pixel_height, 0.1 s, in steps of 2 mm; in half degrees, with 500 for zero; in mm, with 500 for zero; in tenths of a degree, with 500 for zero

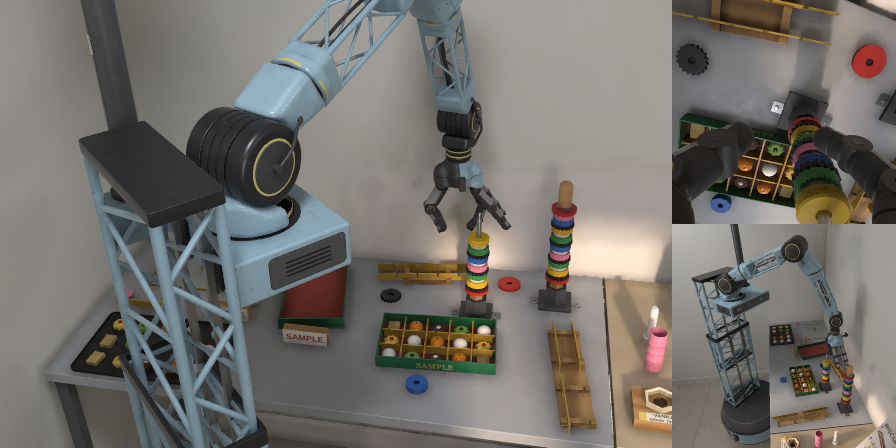R 236 1023 1683, 0 100 0, 100 0 4, 47, tips 0 -37 176, 30 114 166, 0 34 178, -30 113 166. Base. Camera 2009, -3 51 86, 100 6 0

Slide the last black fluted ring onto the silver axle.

R439229479500505500501t500501500i500508493m500501500r500509492 B500500500
